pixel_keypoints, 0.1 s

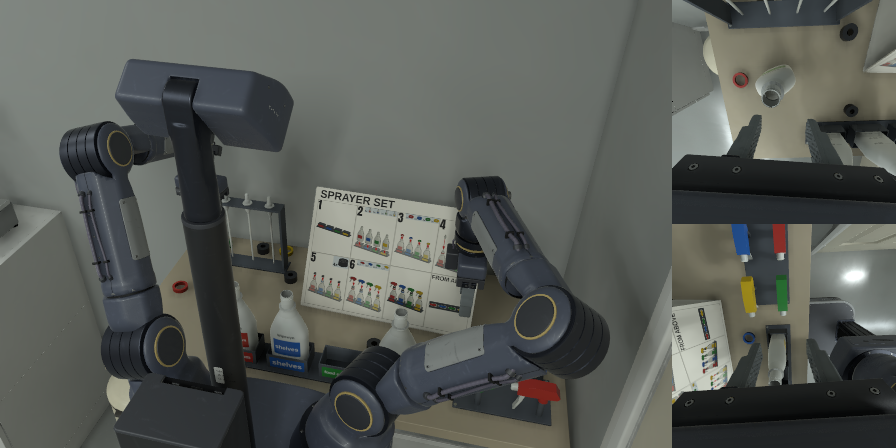R 240 139 1122, 1 82 57, -20 56 -80, 52. L -301 -6 1416, 1 83 56, 93 20 -30, 52. Base. Camera 1891, -1 -82 -57

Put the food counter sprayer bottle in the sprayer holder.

R635533500 L362427516384496518356489514 B500500500
